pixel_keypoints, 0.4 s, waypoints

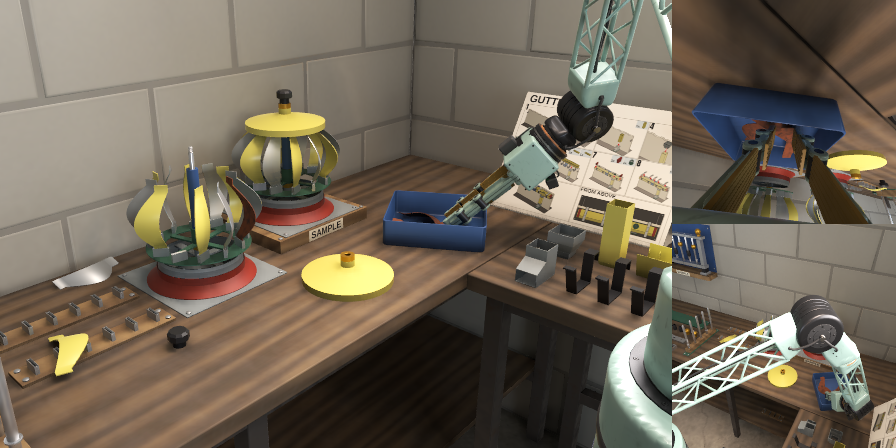R 268 -17 1451, -69 60 41, -21 37 -90, 34. Base. Camera 1371, -1 -92 -38

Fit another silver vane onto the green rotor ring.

R659420492617468492616480487 B500500500
